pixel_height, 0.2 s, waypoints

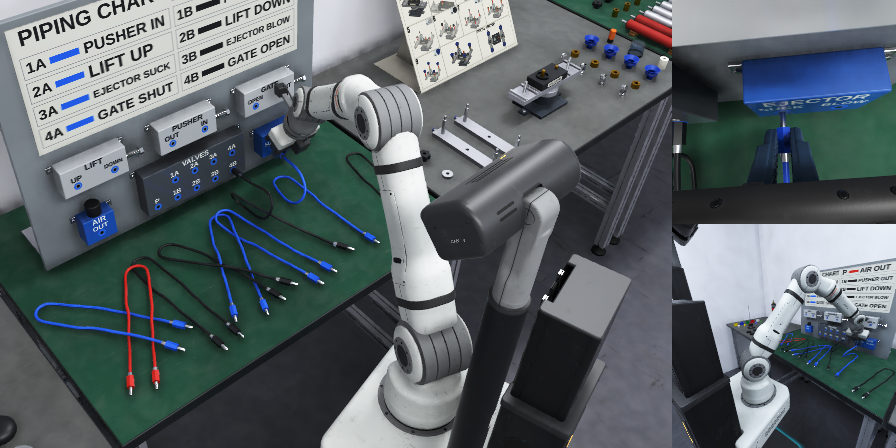R -84 1141 1426, -33 87 37, 75 0 66, 11. Base. Camera 1222, 3 69 72, 100 -4 0

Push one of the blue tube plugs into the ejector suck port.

R277149081500500500489 B500500500
